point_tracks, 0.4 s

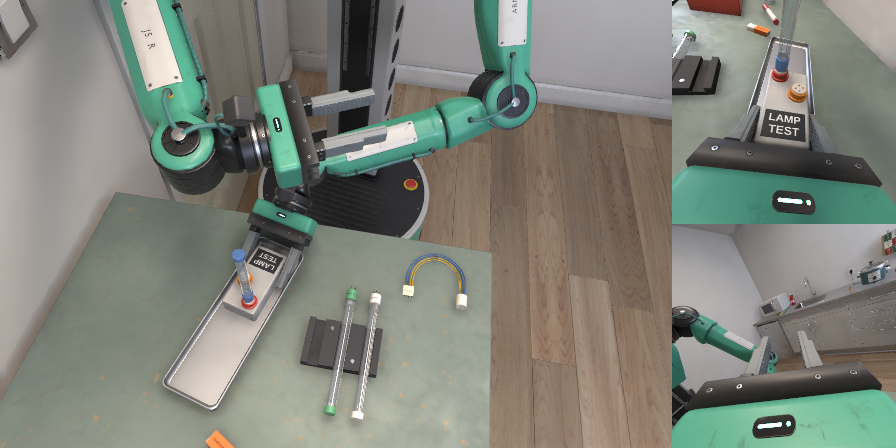R 39 -124 600, 97 -23 11, 26 90 -34, 40. L -131 87 922, -38 92 -7, -91 -35 23, 69. Camera 824, 2 -58 -82
0: (266.7, 137.8, 0.587)
1: (361.6, 94.1, 0.611)
2: (376.1, 137.6, 0.590)
10: (287.1, 209.4, 0.930)
11: (239.6, 262.7, 0.932)
12: (283.5, 281.4, 0.912)

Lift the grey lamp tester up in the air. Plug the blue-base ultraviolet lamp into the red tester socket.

0: (266.9, 137.9, 0.587)
1: (361.7, 94.1, 0.611)
2: (376.3, 137.7, 0.590)
10: (291.4, 194.4, 0.919)
11: (243.5, 248.4, 0.922)
12: (288.0, 266.9, 0.901)
